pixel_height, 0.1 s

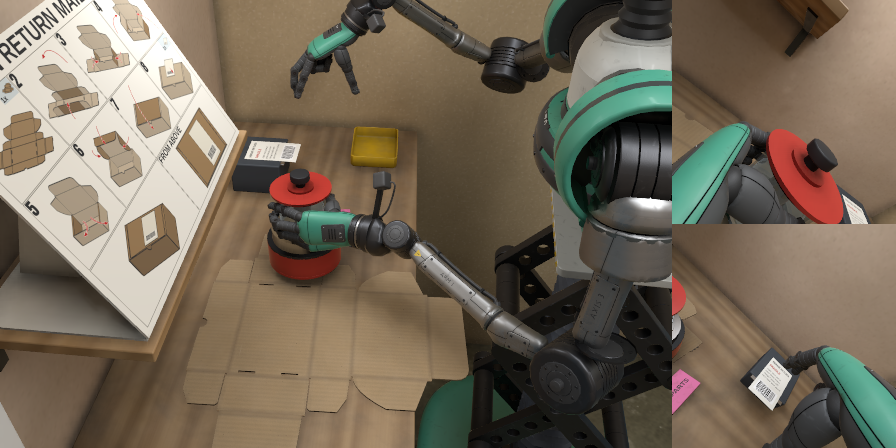R -19 598 1186, 0 100 0, -100 0 -8, 96, tips 15 -12 123, 23 106 124, 6 106 125, -10 40 66, -21 39 60. L -62 695 932, -38 21 90, 92 1 39, 87, tips 15 5 124, 19 -100 126, 3 -95 125, -13 -94 121, -27 -96 107. Base. Camera 839, 0 62 78, 100 0 0

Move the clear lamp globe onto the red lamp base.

R326089242500500500500t500500500i500500500m500500500r500500500l500500500 L301205138500500500485t506464500i501515503m501506500r499501501l500500500 B500500500
